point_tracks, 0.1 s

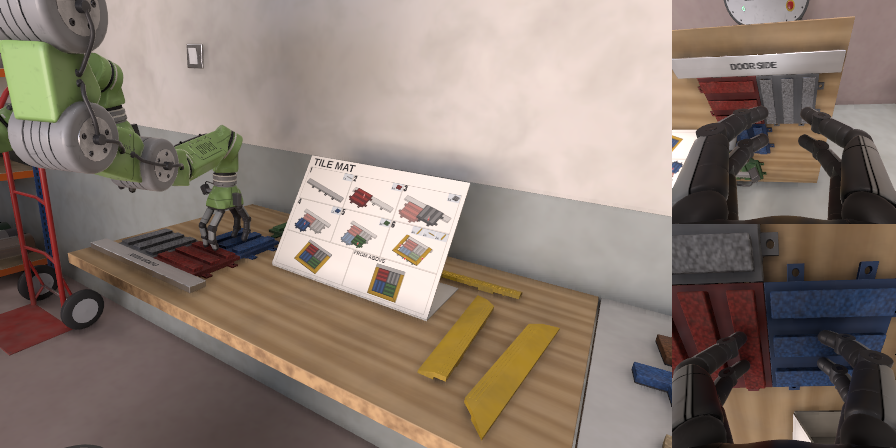R -293 40 1149, -6 95 31, 56 -22 80, 79, tips 19 -49 146, 18 46 145, -18 49 147, -18 -50 145. L -496 -101 1055, 9 90 43, -79 -20 59, 35, tips 18 26 147, 18 -25 146, -18 -26 146, -18 26 146. Base. Camera 1227, 6 -95 -31
0: (224.3, 194.6, 1.112)
1: (210.3, 243.0, 1.109)
2: (238.7, 233.7, 1.188)
3: (0.019, -0.049, 0.146)
4: (0.018, 0.046, 0.145)
5: (-0.018, 0.049, 0.147)
6: (-0.018, -0.050, 0.145)
10: (117.0, 133.5, 1.004)
11: (126.6, 180.3, 1.071)
12: (138.1, 183.5, 1.039)
13: (0.018, 0.026, 0.147)
14: (0.018, -0.025, 0.146)
15: (-0.018, -0.026, 0.146)
16: (-0.018, 0.026, 0.146)
base: (0.000, 0.000, 0.000)

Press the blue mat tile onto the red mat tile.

0: (223.3, 199.1, 1.112)
1: (208.1, 247.8, 1.106)
2: (238.0, 238.2, 1.189)
3: (0.019, -0.049, 0.147)
4: (0.018, 0.051, 0.147)
6: (-0.018, -0.047, 0.147)
10: (117.9, 133.9, 1.006)
11: (127.4, 180.6, 1.074)
12: (138.9, 183.8, 1.041)
13: (0.018, 0.026, 0.146)
14: (0.018, -0.026, 0.146)
base: (0.000, 0.000, 0.001)
